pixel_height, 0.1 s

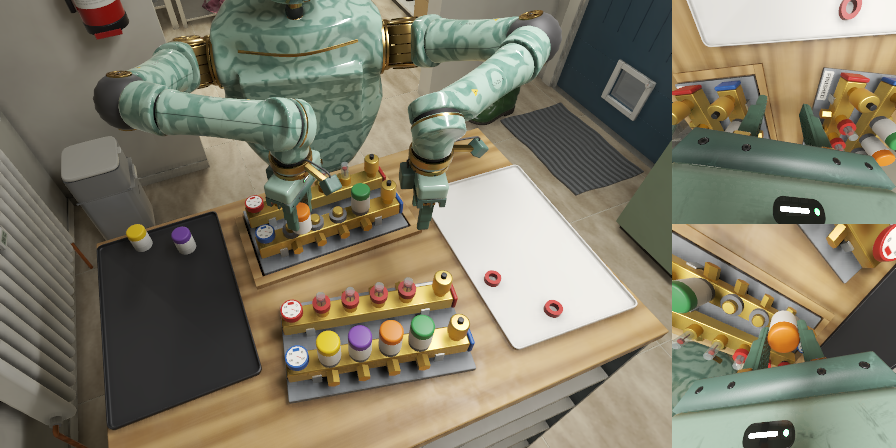R -94 633 538, -1 100 0, -44 0 -90, 37. L 129 635 540, -1 100 0, 3 0 -100, 46. Base. Camera 767, -3 78 63, 100 4 0

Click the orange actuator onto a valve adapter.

R321197141501490500490 L453227120500491499500 B500500500
